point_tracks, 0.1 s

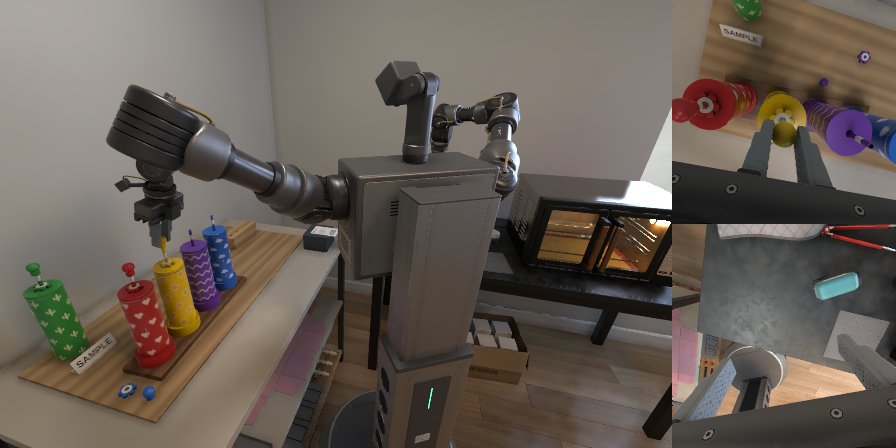R 450 -199 1404, 0 90 43, 97 -10 21, 110. L -449 39 796, -24 85 46, 24 -41 88, 24. Base. Camera 1532, 0 -90 -43
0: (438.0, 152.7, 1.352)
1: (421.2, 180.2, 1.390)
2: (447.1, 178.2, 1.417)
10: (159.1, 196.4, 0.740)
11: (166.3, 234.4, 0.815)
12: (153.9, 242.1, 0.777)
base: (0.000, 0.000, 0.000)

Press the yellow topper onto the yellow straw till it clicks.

0: (438.0, 152.8, 1.353)
1: (421.2, 180.3, 1.390)
2: (447.1, 178.3, 1.418)
10: (160.2, 198.7, 0.744)
11: (166.1, 237.0, 0.815)
12: (156.1, 243.3, 0.784)
